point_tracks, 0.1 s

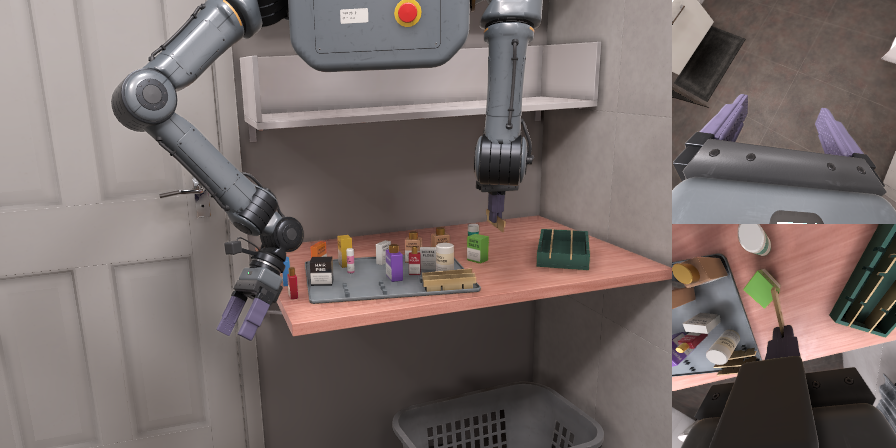R 412 -18 1588, 3 96 28, 99 -6 11, 3. L -190 201 1169, -39 86 -32, -54 7 84, 94. Base. Camera 536, -4 -97 -25
0: (496.7, 170.3, 1.555)
1: (490.3, 216.3, 1.587)
2: (498.8, 215.8, 1.589)
10: (262.0, 272.5, 1.207)
11: (223.5, 326.4, 1.217)
12: (247.4, 331.1, 1.121)
base: (0.000, 0.000, 0.000)

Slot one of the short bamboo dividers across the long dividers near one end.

0: (508.5, 168.2, 1.571)
1: (502.5, 213.7, 1.603)
2: (509.3, 212.9, 1.608)
10: (262.1, 272.4, 1.208)
11: (223.5, 326.3, 1.217)
12: (247.5, 331.0, 1.121)
